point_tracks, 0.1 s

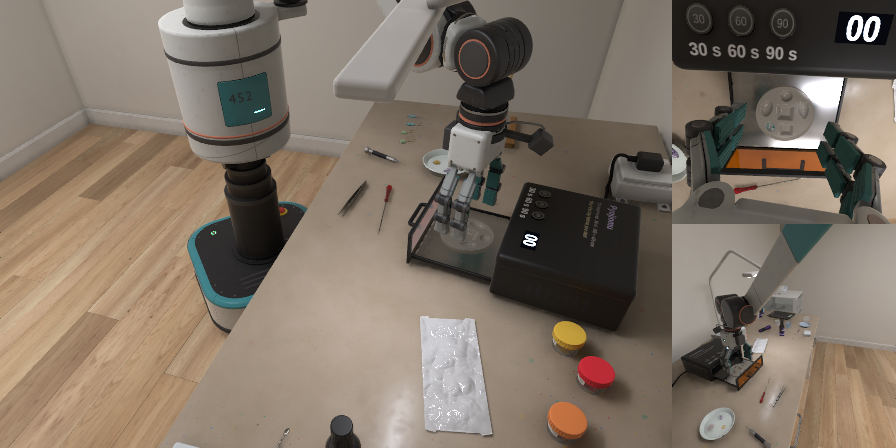R 207 -20 757, 4 78 63, -62 51 -59, 97. Camera 1281, -4 -78 -63
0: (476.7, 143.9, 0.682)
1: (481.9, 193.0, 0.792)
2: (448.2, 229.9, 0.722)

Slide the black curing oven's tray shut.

0: (459.6, 119.5, 0.672)
1: (460.0, 177.6, 0.772)
2: (439.8, 202.0, 0.724)
